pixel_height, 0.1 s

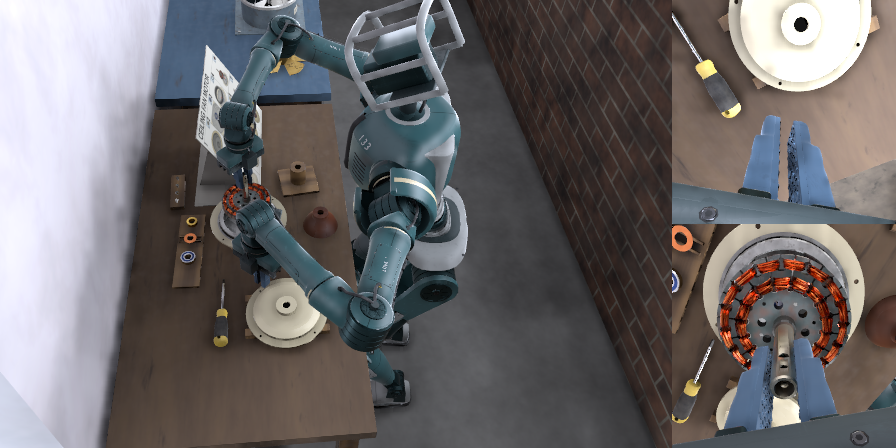R -200 1141 1098, 0 100 -1, 70 0 72, 16. L -131 1137 794, 0 100 0, 82 0 -57, 8. Base. Camera 1371, 2 76 64, 100 -3 0

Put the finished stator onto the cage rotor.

R243180230500500500484 L261278234500500500501 B500500500
